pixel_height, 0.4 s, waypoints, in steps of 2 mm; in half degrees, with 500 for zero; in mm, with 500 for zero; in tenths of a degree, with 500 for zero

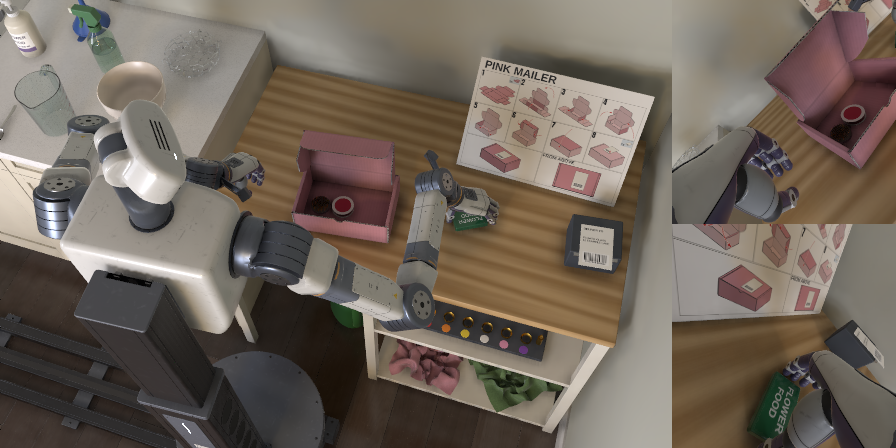R 237 1576 987, 1 100 0, 98 -1 18, 89, tips 15 -5 124, 21 99 125, 4 100 125, -13 96 121, -28 96 107. L -303 1435 1005, 6 99 9, -54 10 -84, 21, tips 15 -29 124, 21 -65 125, 4 -65 126, -13 -65 121, -28 -68 109. Base. Camera 2399, -6 85 52, 100 7 0

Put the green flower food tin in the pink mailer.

R467217406500500501499t500499500i500500500m500499500r500503500l500503498 L252185482500500500501t500500501i499499501m500500500r500500500l500500500 B500500500
